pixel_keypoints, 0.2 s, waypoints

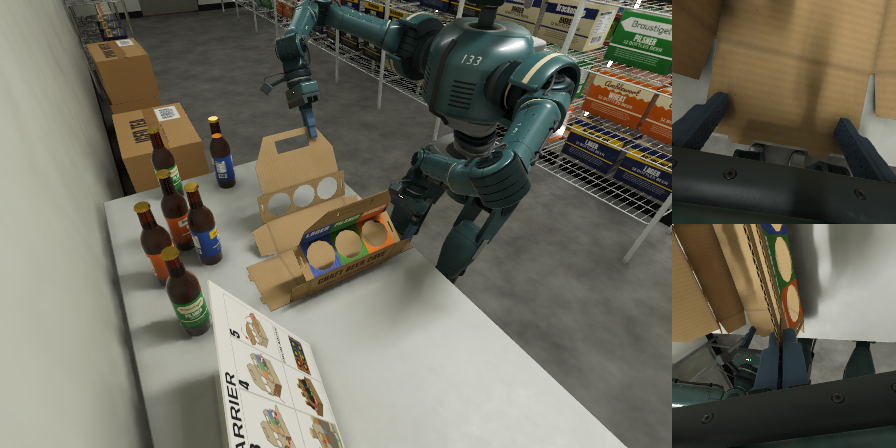R -63 -237 982, 23 93 27, -45 -14 88, 1. L 148 17 1040, -39 82 42, -50 -57 65, 108. Base. Camera 1507, 1 -76 -65

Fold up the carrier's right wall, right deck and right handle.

R471296459484370468482370461 L571456504538490507567533502 B500500500
